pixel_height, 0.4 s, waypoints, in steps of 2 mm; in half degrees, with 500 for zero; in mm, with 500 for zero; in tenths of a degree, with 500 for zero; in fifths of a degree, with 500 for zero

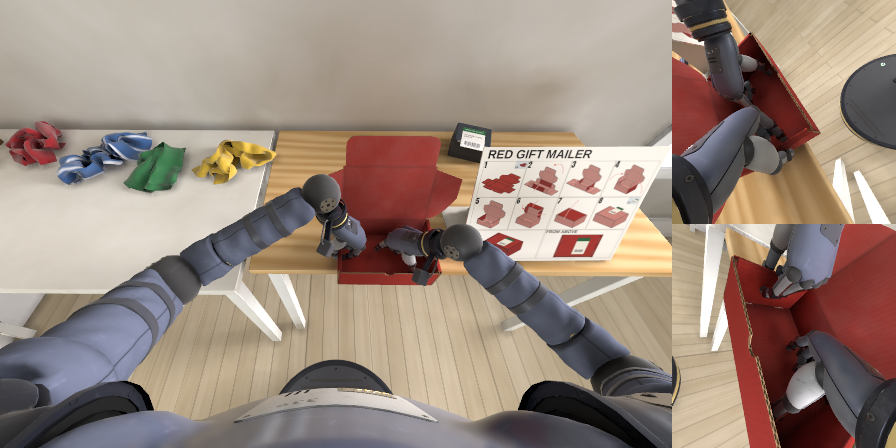R 156 616 315, 0 100 1, -73 0 68, 68, tips 16 -10 122, 15 102 125, 7 43 74, -10 40 66, -21 40 59. L 9 576 306, -32 95 0, -95 -32 0, 0, tips 16 -39 123, 17 -57 123, 7 -45 63, -10 -43 56, -22 -41 51. Base. Head 0 55. Camera 1430, 0 82 58, 100 0 0

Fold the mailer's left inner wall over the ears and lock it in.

R393262401497499497485t501501500i503490503m500500500r500500500l500500500 L339255426499500478500t501479491i502515494m500500500r500499499l500499500 B500500500 E500500
